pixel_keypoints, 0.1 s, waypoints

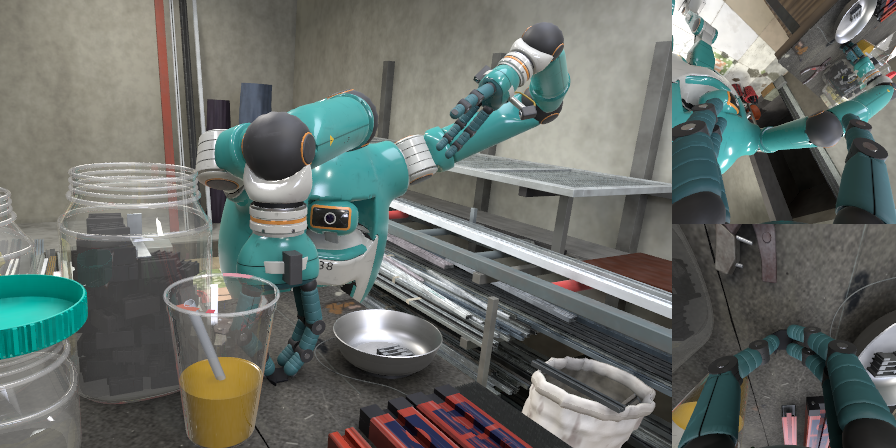R -64 151 570, -2 98 21, 88 -8 47, 8, tips 0 -14 146, 12 11 148, -12 10 147. L 203 -163 892, -71 69 -11, -9 -25 -96, 126, tips 0 75 145, 12 -74 147, -12 -74 147. Camera 300, 6 -97 -23

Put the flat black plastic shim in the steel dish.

R442540498434697501450692495t500509497i500491497m500495497 L661292500620331500609385500
